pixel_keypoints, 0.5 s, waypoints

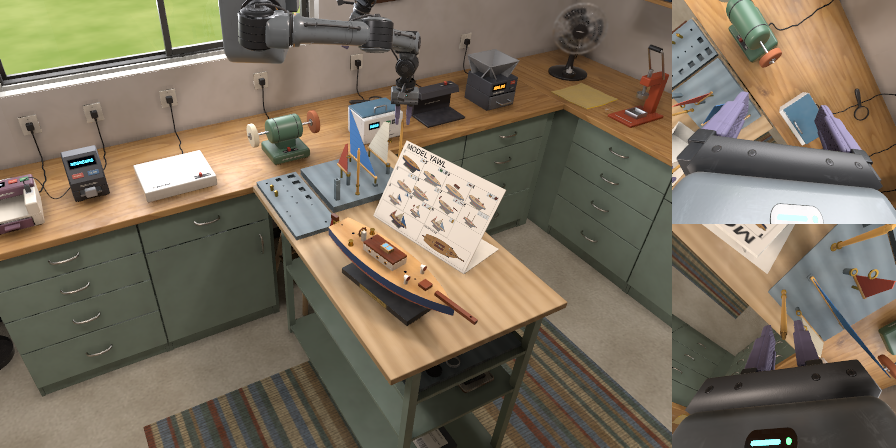R 243 -378 2043, 0 79 61, -100 -3 4, 29. L 52 -732 2240, -34 70 62, 28 -56 78, 94. Base. Camera 1237, 0 -79 -61

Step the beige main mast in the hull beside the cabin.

R567318515571363515557362515 L523184500516220500508233500 B500500500
